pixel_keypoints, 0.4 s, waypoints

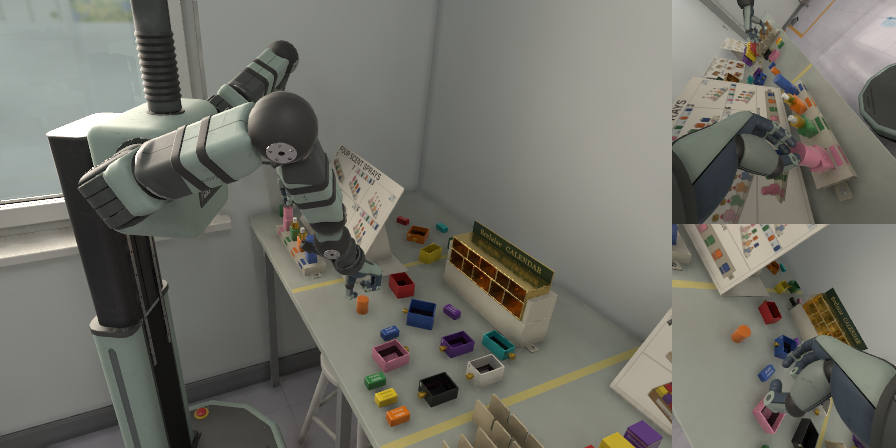R 55 155 969, -3 89 45, 77 -27 58, 12, tips 14 22 91, 14 57 91, 6 37 63, -8 34 56. L -152 -69 1413, -2 89 46, -63 -37 68, 6, tips 13 -30 104, 20 -49 105, 5 -49 105, -8 -34 55. Base. Camera 708, 2 -89 -46

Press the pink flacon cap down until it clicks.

R527533500520608502528602498t500499500i500500500m500500500r500500499 L450418504450470501453472506t501492498i500503499m500503499r499500499 B500500500
